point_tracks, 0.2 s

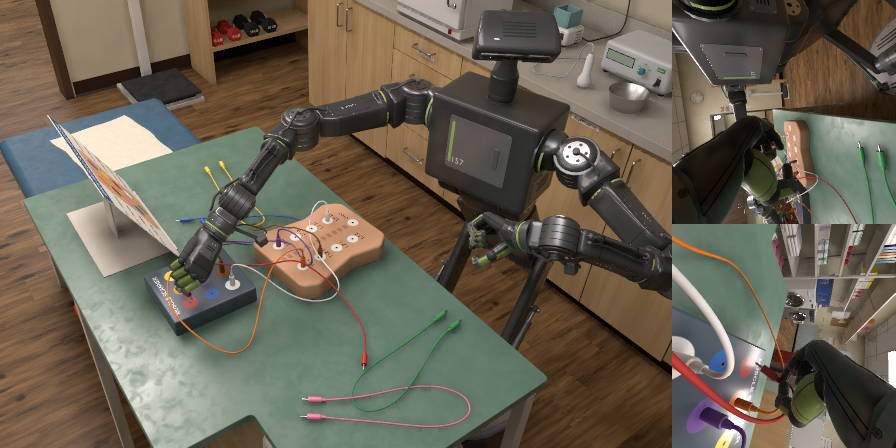R -345 130 1413, -76 52 40, 4 65 -76, 0, tips 17 38 107, 19 51 108, 7 45 63, -10 43 55, -22 42 50. L 278 63 1373, -74 50 45, -5 63 -78, 12, tips 18 -28 106, 18 -66 107, 7 -44 74, -10 -41 66, -21 -39 60. Base. Camera 1989, 1 -78 -62
0: (212.9, 255.7, 1.365)
1: (175.7, 280.1, 1.421)
2: (174.4, 286.7, 1.406)
3: (0.017, 0.038, 0.107)
4: (0.019, 0.051, 0.108)
5: (0.007, 0.045, 0.063)
6: (-0.010, 0.043, 0.055)
7: (-0.022, 0.042, 0.050)
10: (517.5, 224.6, 1.319)
11: (468.6, 258.0, 1.361)
12: (466.9, 248.0, 1.385)
13: (0.018, -0.028, 0.106)
14: (0.018, -0.066, 0.107)
15: (0.007, -0.044, 0.074)
16: (-0.010, -0.041, 0.066)
17: (-0.021, -0.039, 0.060)
base: (0.000, 0.000, 0.000)

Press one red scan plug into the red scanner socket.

0: (215.0, 258.2, 1.374)
1: (174.9, 279.9, 1.426)
2: (173.8, 286.8, 1.411)
3: (0.018, 0.045, 0.103)
4: (0.020, 0.045, 0.104)
6: (-0.011, 0.043, 0.056)
10: (517.6, 224.6, 1.319)
11: (468.7, 258.0, 1.361)
12: (467.0, 247.8, 1.385)
16: (-0.010, -0.041, 0.065)
